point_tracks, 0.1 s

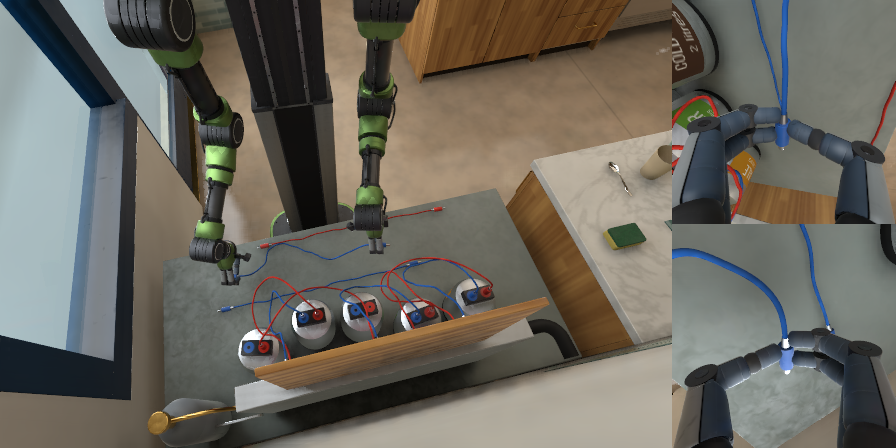R -337 181 1262, 11 71 70, -8 71 -70, 6, tips 0 -10 126, 12 12 130, -12 14 130. L 139 72 1221, 19 64 74, 10 -77 63, 6, tips 0 11 126, 12 -11 130, -12 -13 130. Base. Camera 1250, -3 -46 -89
0: (224.6, 253.4, 1.178)
1: (236.8, 273.3, 1.271)
2: (234.7, 279.5, 1.253)
3: (0.000, -0.010, 0.126)
4: (0.012, 0.012, 0.130)
5: (-0.012, 0.014, 0.130)
10: (373.1, 221.3, 1.132)
11: (377.4, 241.6, 1.229)
12: (377.2, 248.0, 1.212)
13: (0.000, 0.011, 0.126)
14: (0.012, -0.011, 0.130)
15: (-0.012, -0.013, 0.130)
base: (0.000, 0.000, 0.000)

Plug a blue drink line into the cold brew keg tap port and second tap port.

0: (243.7, 242.5, 1.175)
1: (257.8, 267.1, 1.253)
2: (255.5, 271.4, 1.238)
3: (0.000, 0.003, 0.117)
4: (0.012, -0.002, 0.122)
5: (-0.012, 0.000, 0.122)
10: (376.7, 212.1, 1.085)
11: (380.6, 237.7, 1.174)
12: (379.3, 242.3, 1.161)
13: (0.000, -0.002, 0.117)
14: (0.012, 0.001, 0.122)
15: (-0.012, 0.001, 0.122)
